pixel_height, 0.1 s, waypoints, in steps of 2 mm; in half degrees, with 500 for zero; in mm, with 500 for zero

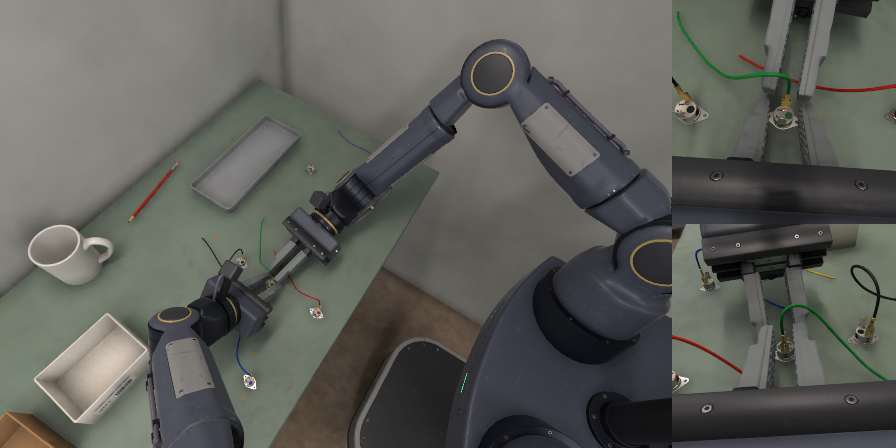R -57 663 276, -67 27 -69, -72 1 70, 14. L -71 682 259, 47 63 62, 80 -1 -60, 23. Camera 1548, 7 86 50, 100 -8 0

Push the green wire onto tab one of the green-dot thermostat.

R292253453501500500500 L249294443500499500500
